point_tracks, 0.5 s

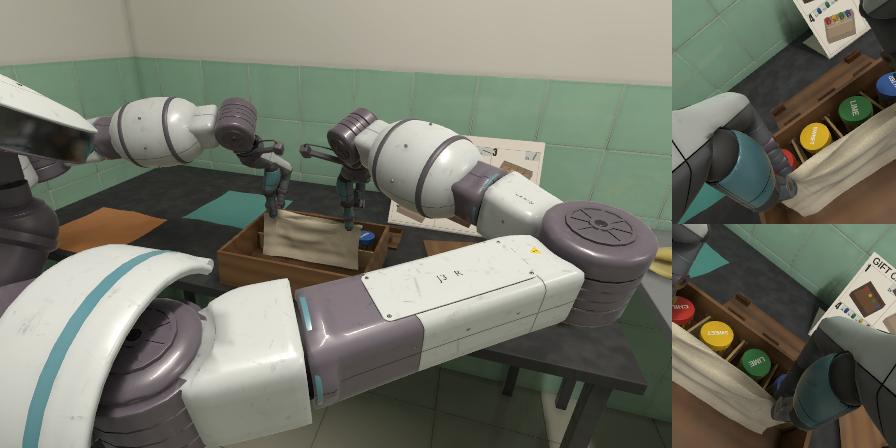R 34 -10 974, -3 92 40, 22 -38 90, 0, tips 21 47 154, 25 65 155, 9 56 78. L -150 -39 1026, -4 92 40, -38 36 -85, 0, tips 22 -46 153, 25 -64 155, 9 -56 79. Base. Camera 1334, 3 -90 -43
0: (351.7, 170.0, 0.927)
1: (348.4, 220.5, 0.965)
2: (350.0, 217.4, 0.983)
3: (0.021, 0.047, 0.154)
4: (0.025, 0.065, 0.155)
5: (0.009, 0.056, 0.078)
10: (274.1, 160.4, 0.978)
11: (273.0, 208.6, 1.018)
12: (277.0, 206.0, 1.035)
13: (0.022, -0.046, 0.153)
14: (0.025, -0.064, 0.155)
15: (0.009, -0.056, 0.079)
base: (0.000, 0.000, 0.000)

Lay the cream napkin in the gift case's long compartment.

0: (350.5, 179.5, 0.932)
1: (347.0, 230.0, 0.966)
2: (348.6, 227.0, 0.984)
3: (0.022, 0.058, 0.151)
4: (0.026, 0.055, 0.152)
5: (0.009, 0.055, 0.079)
10: (273.8, 169.6, 0.984)
11: (271.7, 217.7, 1.019)
12: (275.7, 215.2, 1.036)
13: (0.022, -0.055, 0.151)
14: (0.027, -0.056, 0.152)
15: (0.009, -0.055, 0.079)
